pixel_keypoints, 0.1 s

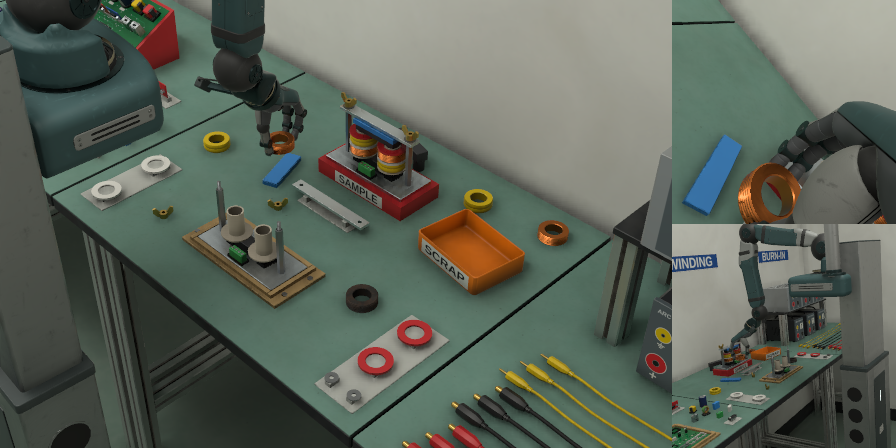R -98 -148 1824, 1 77 63, 57 -53 63, 44, tips 15 17 124, 24 76 125, 6 76 125. Base. Camera 1136, -1 -78 -62

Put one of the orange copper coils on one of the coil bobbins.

R425299474420399477438379472t502520496i499490498m500490497 B500500500
